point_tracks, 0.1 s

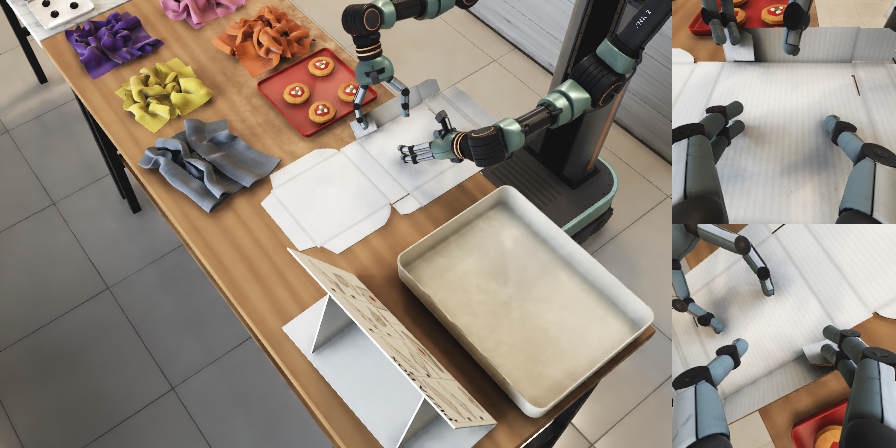R 117 -258 1718, 25 86 44, -97 24 8, 83, tips 0 -50 146, 12 50 147, -12 50 147. L 204 -193 1716, -49 -13 86, 80 -46 39, 90, tips 0 54 145, 12 -52 147, -12 -53 146. Base. Camera 2133, -3 -56 -82
0: (372.4, 67.2, 1.666)
1: (404.7, 109.9, 1.714)
2: (363.0, 120.6, 1.723)
3: (0.000, -0.050, 0.146)
4: (0.012, 0.050, 0.147)
5: (-0.012, 0.050, 0.147)
10: (452.0, 143.9, 1.613)
11: (437.4, 132.7, 1.737)
12: (402.8, 152.0, 1.695)
13: (0.000, 0.054, 0.145)
14: (0.012, -0.052, 0.147)
15: (-0.012, -0.053, 0.146)
base: (0.000, 0.000, 0.000)

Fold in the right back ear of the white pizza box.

0: (371.3, 67.0, 1.677)
1: (405.4, 108.6, 1.727)
2: (359.6, 120.7, 1.733)
3: (0.000, -0.055, 0.145)
4: (0.012, 0.055, 0.146)
5: (-0.012, 0.058, 0.146)
10: (452.0, 147.4, 1.627)
11: (436.7, 137.7, 1.752)
12: (403.6, 156.1, 1.709)
13: (0.000, 0.050, 0.147)
15: (-0.012, -0.054, 0.147)
